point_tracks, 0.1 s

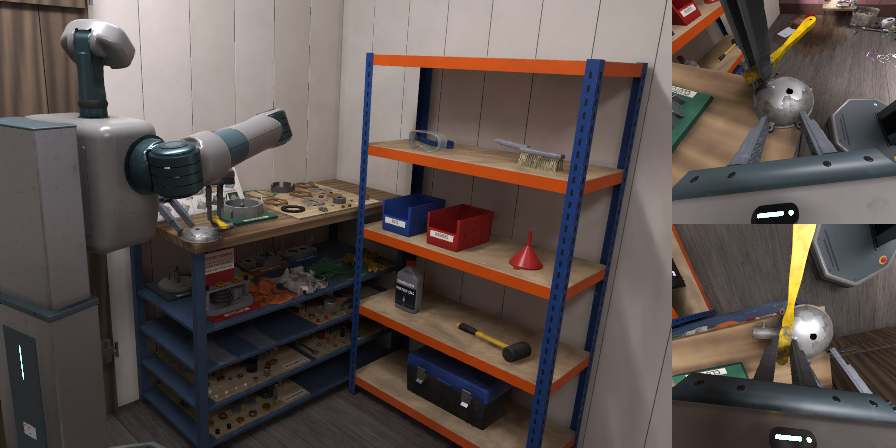R -420 -27 1961, -7 94 33, -92 6 -38, 21. L -525 8 1978, 65 76 -7, -37 23 -90, 58. Base. Camera 1470, 4 -96 -28
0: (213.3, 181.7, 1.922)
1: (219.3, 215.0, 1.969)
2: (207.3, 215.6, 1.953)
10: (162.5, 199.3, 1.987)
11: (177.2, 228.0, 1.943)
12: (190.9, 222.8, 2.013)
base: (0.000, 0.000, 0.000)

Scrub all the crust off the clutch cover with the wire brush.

0: (218.1, 180.2, 1.913)
1: (217.3, 213.4, 1.958)
2: (211.4, 213.3, 1.949)
10: (164.9, 196.3, 1.959)
11: (182.0, 225.8, 1.927)
12: (193.0, 220.3, 2.000)
